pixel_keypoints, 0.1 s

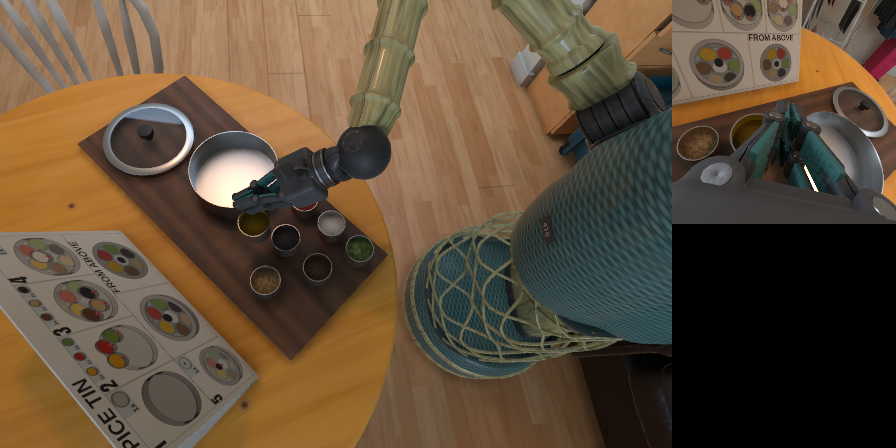R -157 -39 685, -87 32 38, -18 -92 36, 2. Base. Camera 1551, 10 -38 -92

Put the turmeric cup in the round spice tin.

R455407514402450515401438512 B500500500
